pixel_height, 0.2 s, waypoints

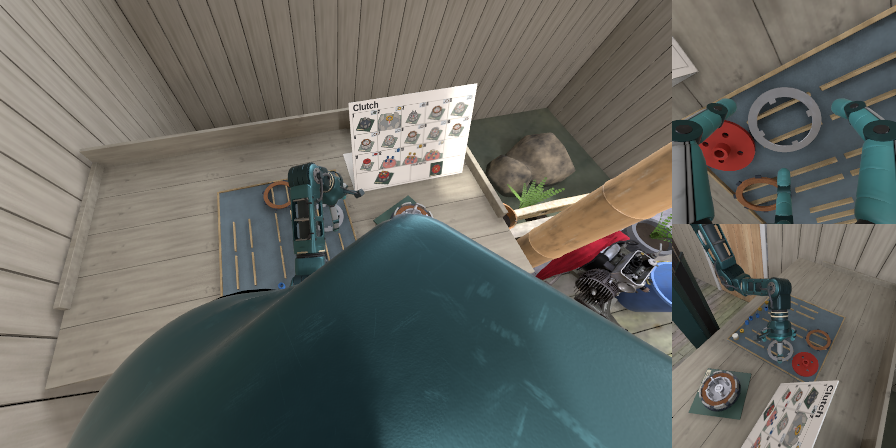R -22 710 417, 1 100 0, -68 0 -74, 122, tips 0 -70 153, 60 35 153, -60 35 152. Base. Head -53 63. Camera 776, 0 89 46, 100 0 0

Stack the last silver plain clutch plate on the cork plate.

R326211053500496501501t500500500i500500500m500500500 B500500500 E501500
